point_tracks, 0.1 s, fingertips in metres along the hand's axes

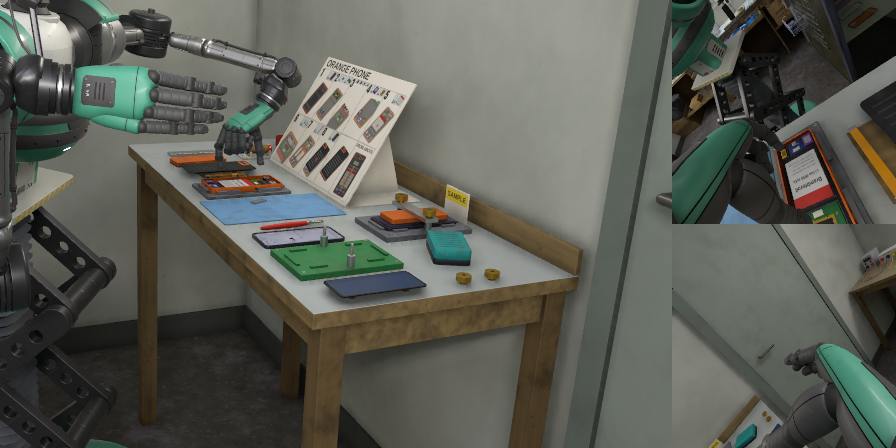R -191 -166 1079, 58 -2 81, 81 15 -57, 96, tips 15 -12 123, 21 106 124, 4 106 125, -13 107 122, -28 104 102. L -213 -138 1897, -7 95 31, 85 -11 52, 57, tips 15 5 124, 15 -91 124, 6 -43 75, -10 -40 66, -22 -39 59. Camera 1354, 7 -95 -31
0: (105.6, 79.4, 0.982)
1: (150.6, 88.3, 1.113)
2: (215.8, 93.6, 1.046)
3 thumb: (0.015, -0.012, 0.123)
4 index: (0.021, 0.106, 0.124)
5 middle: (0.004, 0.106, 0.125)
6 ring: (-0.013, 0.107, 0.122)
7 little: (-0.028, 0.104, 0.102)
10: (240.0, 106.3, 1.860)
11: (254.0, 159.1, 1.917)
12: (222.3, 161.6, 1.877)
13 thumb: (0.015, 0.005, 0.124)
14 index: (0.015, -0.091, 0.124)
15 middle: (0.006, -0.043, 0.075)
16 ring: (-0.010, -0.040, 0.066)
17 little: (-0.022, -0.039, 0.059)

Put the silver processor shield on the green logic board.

0: (105.8, 79.4, 0.982)
1: (150.6, 88.3, 1.113)
2: (215.9, 93.6, 1.046)
10: (242.5, 106.9, 1.853)
11: (252.2, 159.5, 1.910)
12: (228.8, 162.6, 1.870)
13 thumb: (0.015, -0.005, 0.121)
14 index: (0.016, -0.079, 0.110)
17 little: (-0.021, -0.039, 0.059)
